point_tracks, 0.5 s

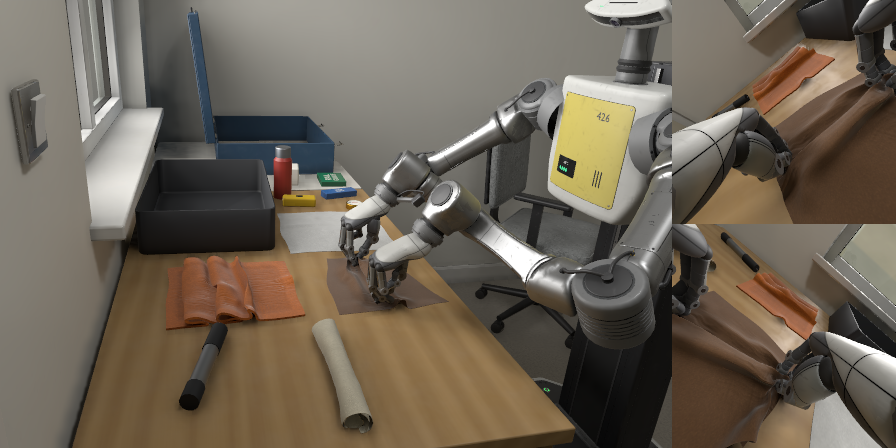R 53 79 1282, -5 93 35, -96 5 -28, 0, tips 19 52 130, 28 63 136, 6 55 133, -11 47 60. L 101 149 1109, -6 93 36, 98 -2 22, 0, tips 20 -57 129, 22 -64 136, 6 -44 128, -11 -47 61. Base. Camera 551, 5 -93 -36
0: (361.2, 208.6, 1.239)
1: (361.6, 256.6, 1.285)
2: (353.5, 257.2, 1.279)
3: (0.019, 0.052, 0.130)
4: (0.028, 0.063, 0.136)
5: (0.006, 0.055, 0.133)
6: (-0.011, 0.047, 0.060)
10: (390.7, 242.2, 1.066)
11: (389.6, 296.4, 1.111)
12: (380.2, 296.9, 1.107)
13: (0.020, -0.057, 0.129)
14: (0.022, -0.064, 0.136)
15: (0.006, -0.044, 0.128)
16: (-0.011, -0.047, 0.061)
base: (0.000, 0.000, 0.000)

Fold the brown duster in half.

0: (360.9, 210.9, 1.240)
1: (361.6, 258.8, 1.286)
2: (353.5, 259.4, 1.281)
3: (0.022, 0.081, 0.113)
4: (0.021, 0.039, 0.126)
5: (0.006, 0.040, 0.124)
10: (390.7, 238.6, 1.063)
11: (390.6, 293.2, 1.108)
12: (378.2, 293.7, 1.102)
13: (0.016, -0.038, 0.135)
14: (0.025, -0.062, 0.135)
15: (0.007, -0.062, 0.135)
16: (-0.011, -0.043, 0.070)
